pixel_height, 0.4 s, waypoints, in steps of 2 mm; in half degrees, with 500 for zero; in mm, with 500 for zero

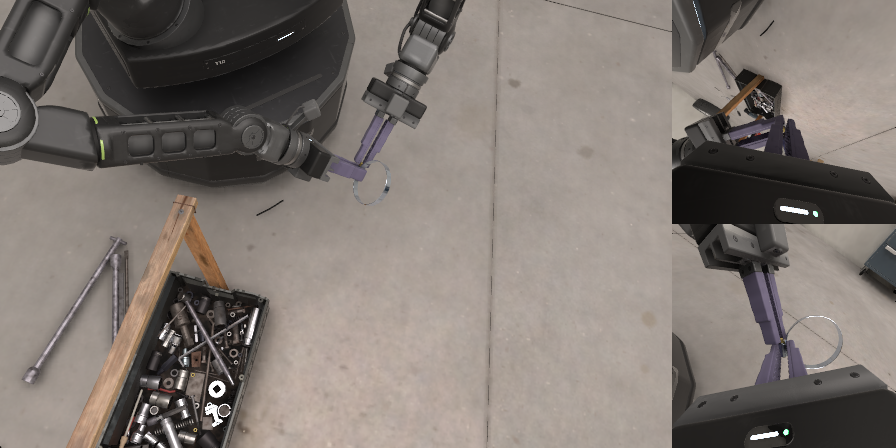R 135 918 498, 79 61 8, 46 -50 -73, 13. L 151 912 524, -40 61 -68, 92 26 -30, 7. Camera 1178, 10 92 39, 99 -11 0

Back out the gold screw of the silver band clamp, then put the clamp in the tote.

R354170130500500500487 L361157134522465539493
